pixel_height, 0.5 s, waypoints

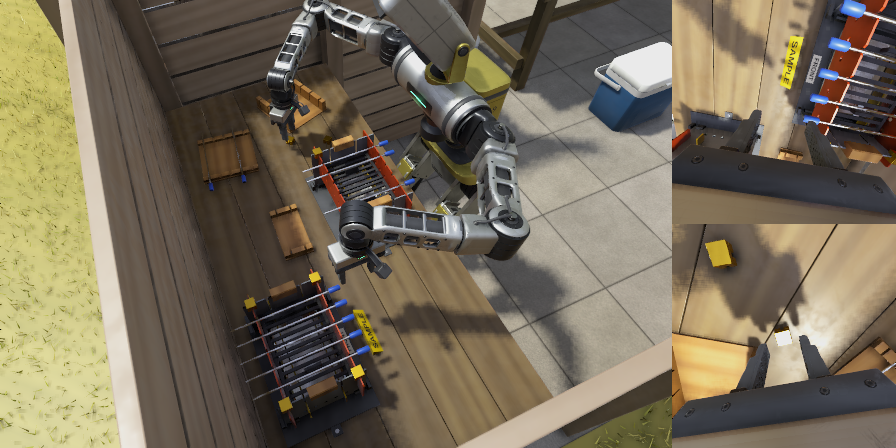R -202 1045 1073, 0 100 0, -38 0 -92, 42. L 9 889 463, 0 100 0, -92 0 -40, 60. Base. Camera 1096, -3 83 56, 100 4 0

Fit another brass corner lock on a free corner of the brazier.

R288136025499496500500 B500500500
